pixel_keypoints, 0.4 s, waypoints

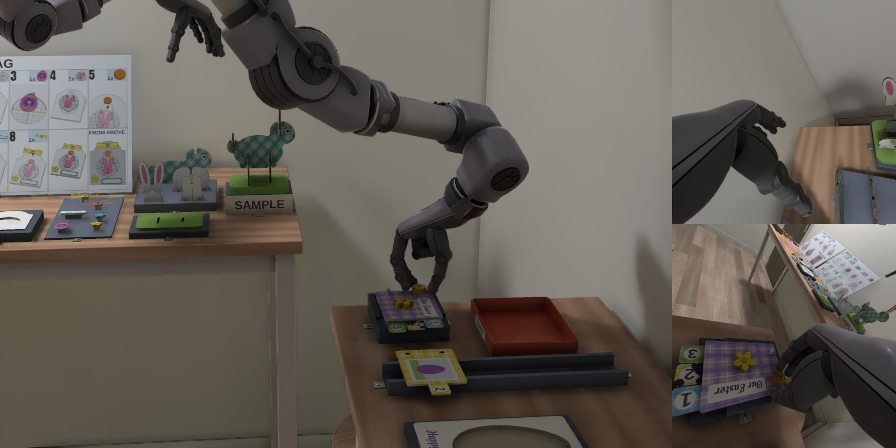R 125 87 1546, 0 95 31, -84 -17 52, 24, tips 15 28 124, 22 67 126, 5 66 125, -12 42 59, -27 38 54. L -286 -346 2127, 0 95 31, -73 21 -65, 96, tips 15 12 123, 26 -105 124, 5 -106 125, -16 -106 122, -40 -102 103. Base. Camera 609, 0 -95 -31

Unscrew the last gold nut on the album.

R584471499586595492578579506t500500500i500500500m500501501r500499505l500499504 L357156500 B500500500
